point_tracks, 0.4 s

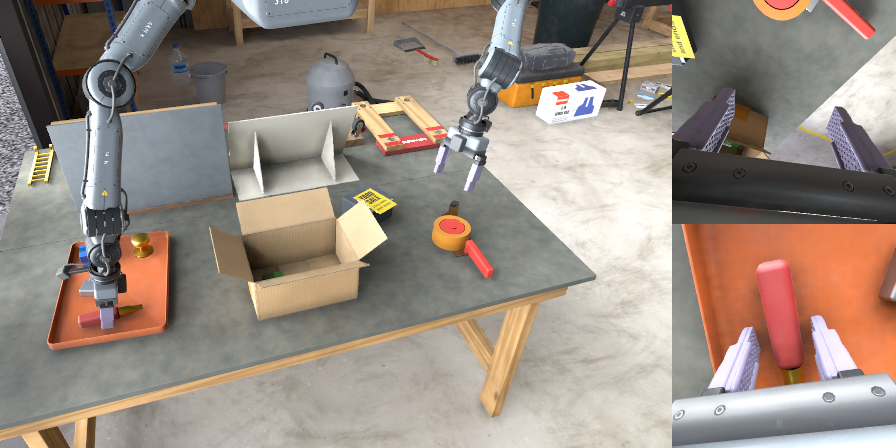R -566 223 1288, -20 82 54, -37 -57 73, 53. L 306 -122 1346, -21 86 47, 62 49 -61, 94. Base. Camera 999, 1 -79 -62
0: (104.2, 276.3, 1.223)
1: (106.9, 323.9, 1.261)
2: (105.6, 303.1, 1.314)
10: (468.7, 132.4, 1.290)
11: (470.3, 185.8, 1.311)
12: (436.9, 166.5, 1.381)
base: (0.000, 0.000, 0.000)

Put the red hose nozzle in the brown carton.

0: (103.9, 276.2, 1.222)
1: (106.1, 317.9, 1.275)
2: (105.7, 308.4, 1.300)
10: (468.7, 132.5, 1.290)
11: (470.2, 185.9, 1.311)
12: (436.8, 166.6, 1.381)
